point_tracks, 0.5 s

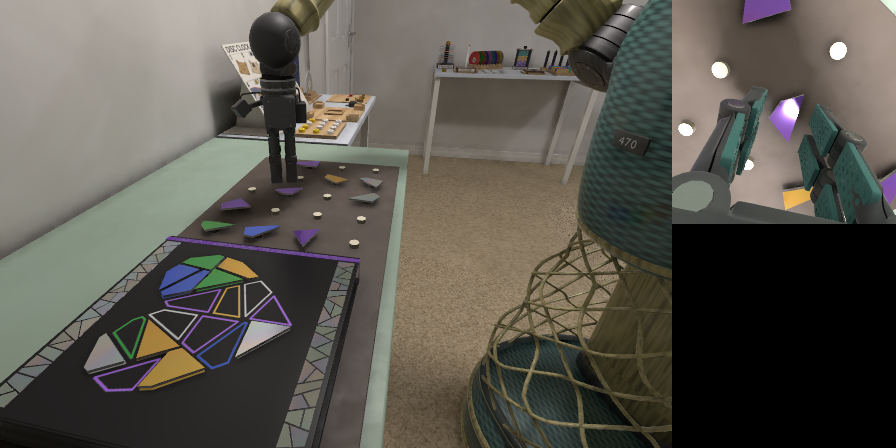R -105 -111 723, 0 87 49, -14 -48 87, 41. Camera 1110, 0 -87 -50
0: (278.7, 107.0, 0.665)
1: (283.1, 173.6, 0.697)
2: (282.8, 163.0, 0.750)

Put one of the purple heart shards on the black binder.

0: (279.7, 114.0, 0.672)
1: (284.2, 179.6, 0.705)
2: (283.8, 168.5, 0.758)
